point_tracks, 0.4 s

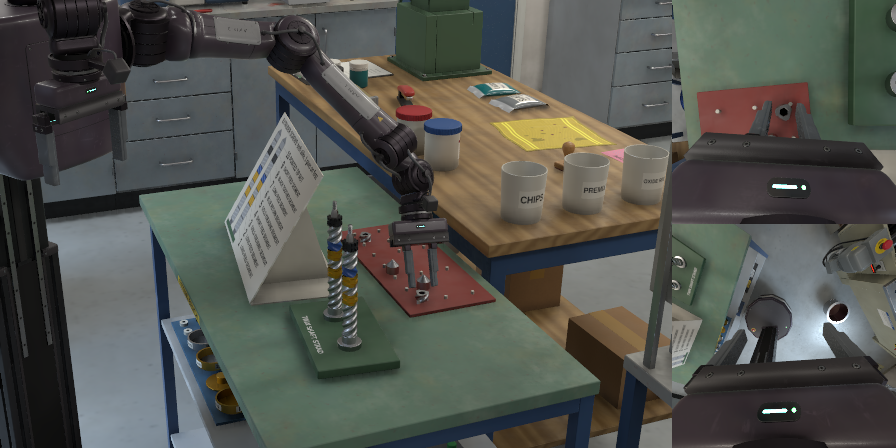R -341 -83 1331, 0 92 40, -58 33 -75, 110. L 172 113 1926, 9 99 -10, -98 7 -16, 34. Base. Camera 924, 0 -92 -40
0: (76.6, 76.5, 1.283)
1: (121.0, 149.3, 1.380)
2: (47.9, 175.8, 1.282)
10: (416.1, 220.1, 1.939)
11: (408.8, 281.1, 1.922)
12: (435.1, 279.0, 1.930)
base: (0.000, 0.000, 0.000)

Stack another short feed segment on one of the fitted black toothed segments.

0: (76.3, 76.5, 1.283)
1: (120.8, 149.3, 1.380)
2: (47.7, 175.8, 1.282)
10: (414.9, 230.6, 1.948)
11: (407.7, 291.4, 1.931)
12: (433.9, 289.1, 1.939)
